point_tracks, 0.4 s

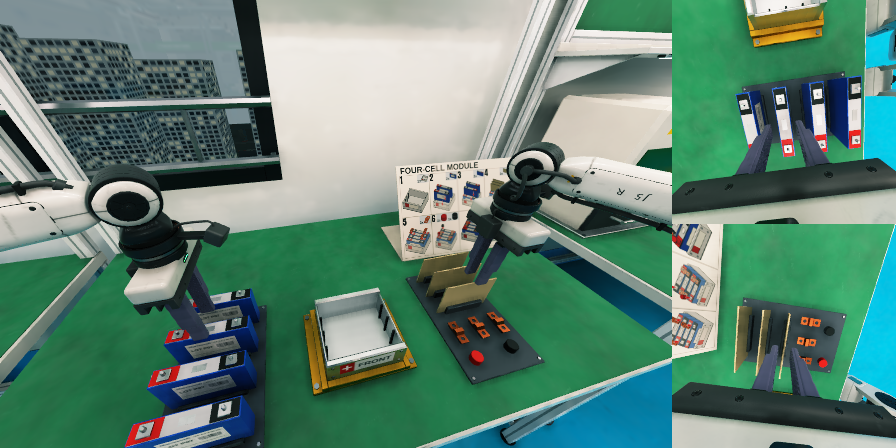R 322 114 512, 0 81 58, 24 56 -79, 22. L -247 177 416, 0 82 58, 23 56 -79, 44. Base. Camera 520, 0 -82 -58
0: (497.7, 231.3, 0.443)
1: (469.0, 266.4, 0.529)
2: (482.6, 280.0, 0.496)
10: (175.3, 274.0, 0.346)
11: (197.7, 334.7, 0.390)
12: (206.0, 303.7, 0.441)
base: (0.000, 0.000, 0.000)

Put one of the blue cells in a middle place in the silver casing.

0: (497.6, 231.3, 0.443)
1: (469.0, 266.4, 0.529)
2: (482.5, 280.0, 0.496)
10: (184.7, 289.1, 0.366)
11: (205.0, 345.3, 0.410)
12: (212.0, 314.5, 0.461)
